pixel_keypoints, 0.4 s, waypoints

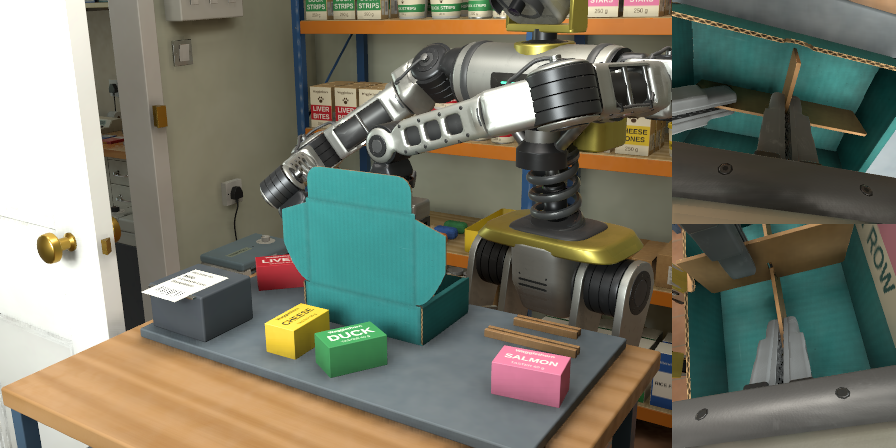R 33 100 1303, 60 78 -20, -59 25 -77, 2. L 92 74 1276, 4 96 29, 81 14 -57, 2. Base. Camera 1390, -4 -96 -29

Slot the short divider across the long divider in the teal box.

R476504500526582505512594494 L555460500561567501551565499 B500500500
